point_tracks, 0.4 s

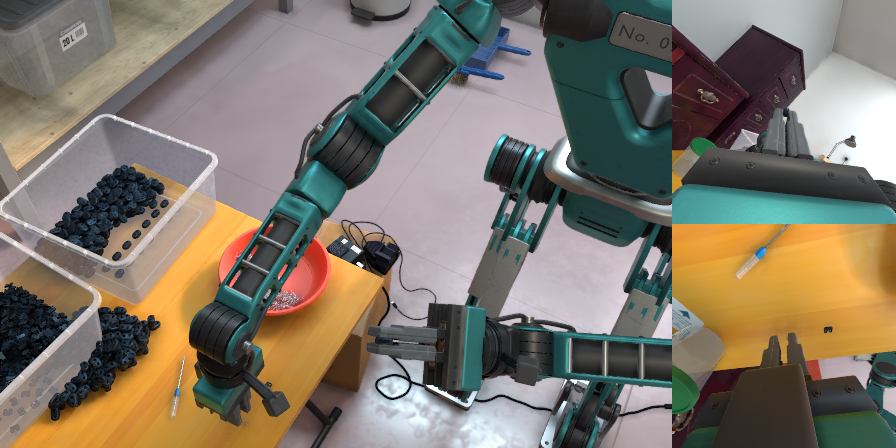R -145 270 968, -2 66 75, 48 -65 59, 13. L 51 128 733, -89 -14 -44, 10 -99 13, 7. Camera 954, 1 -65 -76
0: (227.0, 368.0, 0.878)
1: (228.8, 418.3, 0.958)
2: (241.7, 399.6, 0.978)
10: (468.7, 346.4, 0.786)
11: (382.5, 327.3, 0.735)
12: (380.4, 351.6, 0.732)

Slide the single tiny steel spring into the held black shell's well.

0: (225.6, 373.5, 0.892)
1: (228.6, 421.8, 0.973)
2: (241.9, 403.6, 0.992)
10: (468.6, 346.3, 0.786)
11: (382.2, 330.2, 0.735)
12: (380.6, 348.5, 0.732)
